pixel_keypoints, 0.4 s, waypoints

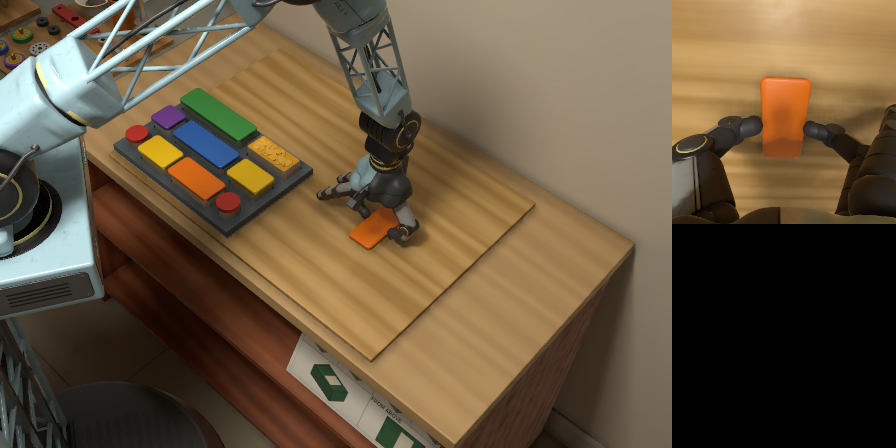R 84 1 1624, -3 64 77, -73 -54 42, 51, tips 0 -40 162, 30 126 156, 0 34 160, -30 126 156. Base. Camera 1243, 2 -66 -75

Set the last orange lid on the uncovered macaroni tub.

R546424487551498490531475486t500501501i500499501m500495498r500502499 B500500500
